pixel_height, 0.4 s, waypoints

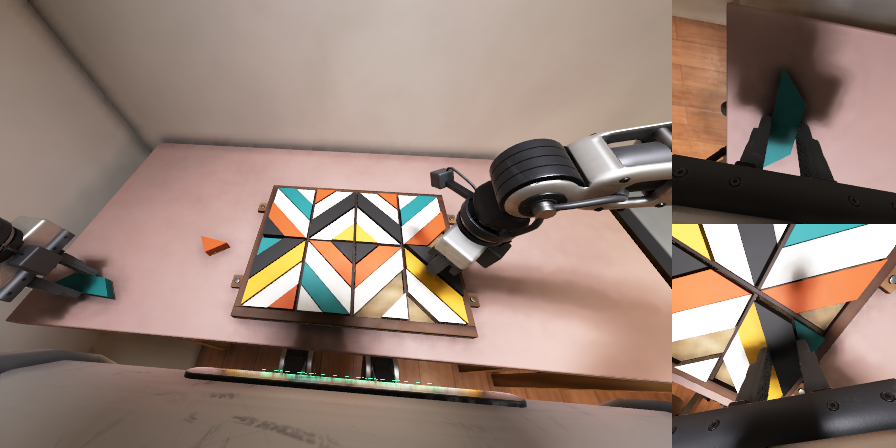R 187 366 176, -4 100 5, 76 0 65, 30. L -462 388 146, 0 100 0, 15 0 99, 30. Base. Head 4 55. Camera 414, 0 82 57, 100 0 0

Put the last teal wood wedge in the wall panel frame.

R438261042496500496470 L077280027500500500490 B500500500 E500500
